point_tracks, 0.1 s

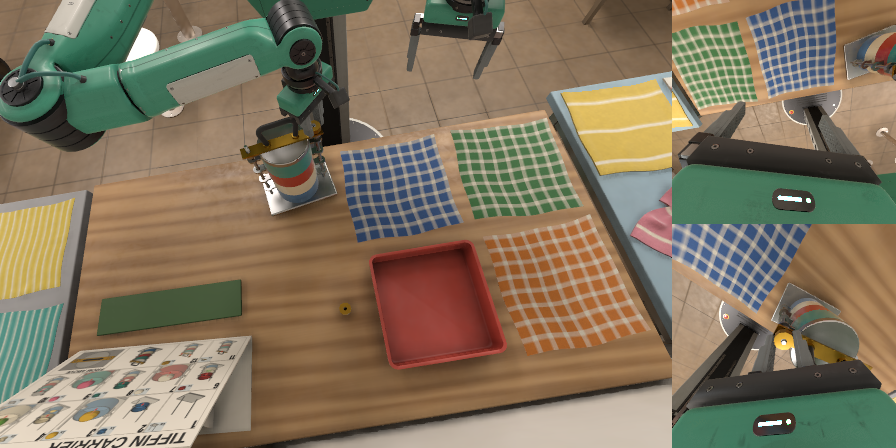R -48 -212 657, 7 35 93, -57 78 -25, 26. L 198 -289 561, 6 36 93, -97 -18 13, 110. Base. Camera 763, -6 -36 -93
0: (303.2, 79.9, 0.545)
1: (318.8, 116.5, 0.663)
2: (306.1, 131.7, 0.651)
10: (465.5, -3.0, 0.449)
11: (407.5, 61.2, 0.569)
12: (479.9, 69.6, 0.553)
base: (0.000, 0.000, 0.000)

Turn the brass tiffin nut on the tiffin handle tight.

0: (303.5, 79.8, 0.545)
1: (318.7, 116.8, 0.662)
2: (306.7, 131.1, 0.651)
10: (465.6, -2.9, 0.449)
11: (407.5, 61.3, 0.569)
12: (479.9, 69.7, 0.553)
